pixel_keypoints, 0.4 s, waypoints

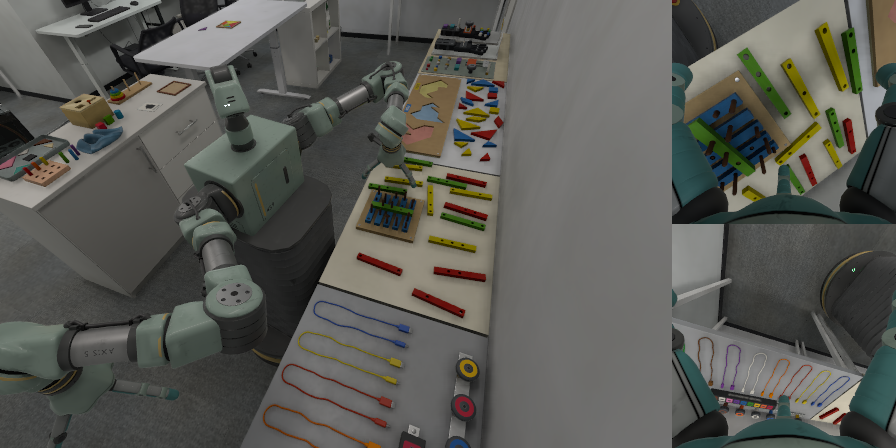R -411 329 593, 5 65 75, 49 -67 55, 142, tips 0 -108 127, 96 55 129, -96 55 129. L 199 -195 1119, 16 33 93, 27 -92 28, 142, tips 0 101 134, 87 -50 134, -87 -51 134. Base. Camera 838, -5 -66 -75

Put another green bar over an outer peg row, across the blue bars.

R241732499t500499499i500500500m500500500 L552390533557389530547446530t500499500i501499500m500500500 B500500500
